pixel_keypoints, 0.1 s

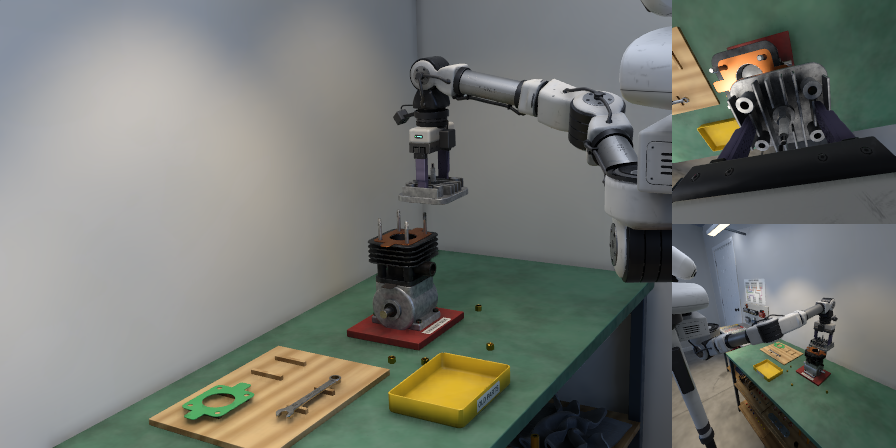R 199 -82 1816, 5 97 25, 56 -23 80, 79. Base. Camera 680, -6 -97 -25

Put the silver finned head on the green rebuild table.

R622346510614438513633427506
